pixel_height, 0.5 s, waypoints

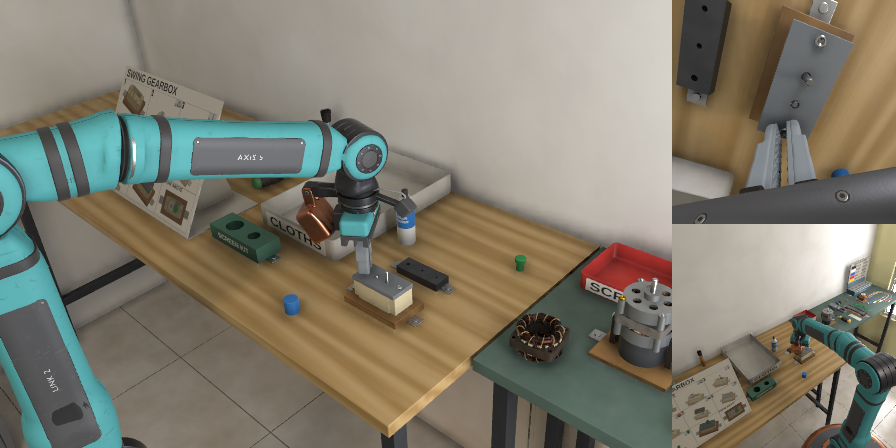R -13 693 995, 0 100 0, -23 0 -97, 7. Camera 762, -5 52 85, 100 9 0

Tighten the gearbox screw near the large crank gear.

R364263070500641500493
